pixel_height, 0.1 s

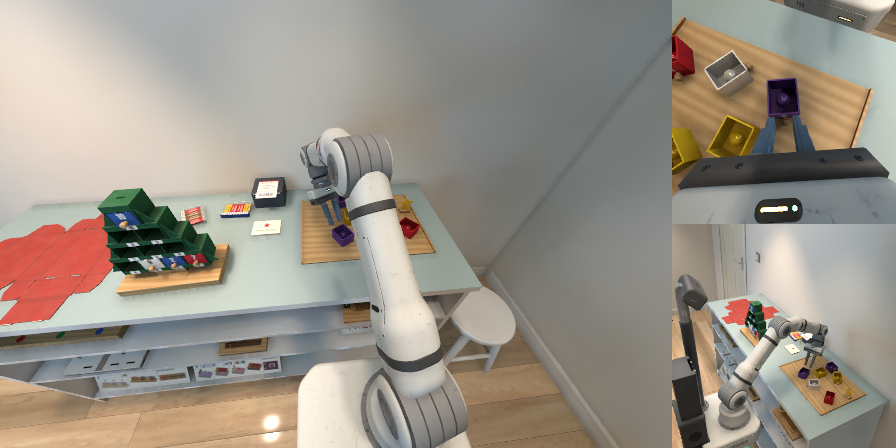R -4 525 567, 31 83 -47, -82 -1 -57, 24. Base. Camera 584, 0 69 72, 100 0 0

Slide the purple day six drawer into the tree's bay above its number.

R334225027500500500500 B500500500
